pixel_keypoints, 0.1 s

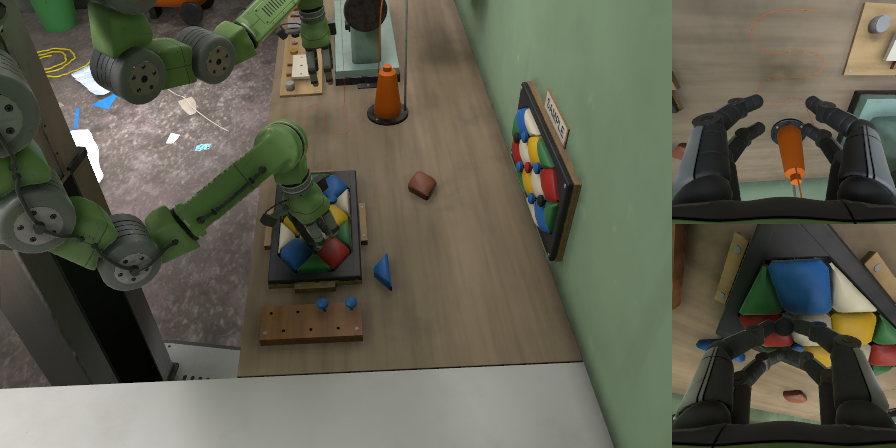R -33 23 1246, 24 62 75, -60 -51 61, 17, tips 18 -16 146, 18 17 146, -18 7 143, -18 -6 143. L -33 -374 1551, 13 68 72, -1 -73 68, 46, tips 18 31 146, 18 -31 147, -18 -31 146, -18 31 146. Base. Camera 1704, -6 -73 -68

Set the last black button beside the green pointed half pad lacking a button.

R466463505486524508479516501t500509497i500486495m500496498r500504498 L478209500486264498486284502t500500500i500500500m500501500r500500500 B500500500
